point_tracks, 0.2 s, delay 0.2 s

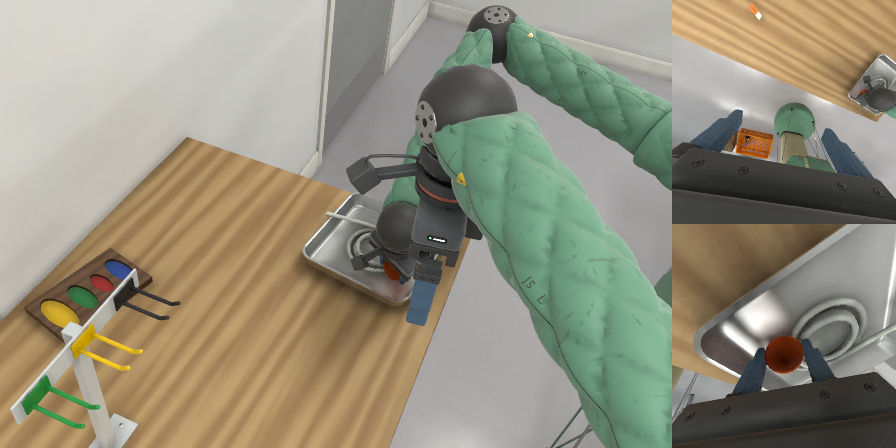R 121 93 1394, 3 42 91, -66 -68 33, 48. L 98 53 737, -8 71 70, 22 -67 71, 110. Camera 1057, 8 -71 -70
0: (396.7, 244.9, 1.285)
1: (404.8, 279.2, 1.383)
2: (382.2, 256.2, 1.405)
10: (445.7, 189.2, 0.653)
11: (431.6, 230.9, 0.783)
12: (416.0, 316.4, 0.691)

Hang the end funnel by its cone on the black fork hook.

0: (397.1, 240.9, 1.277)
1: (403.9, 274.1, 1.376)
2: (384.0, 254.0, 1.396)
10: (445.5, 189.5, 0.653)
11: (431.3, 231.3, 0.783)
12: (415.8, 316.7, 0.691)
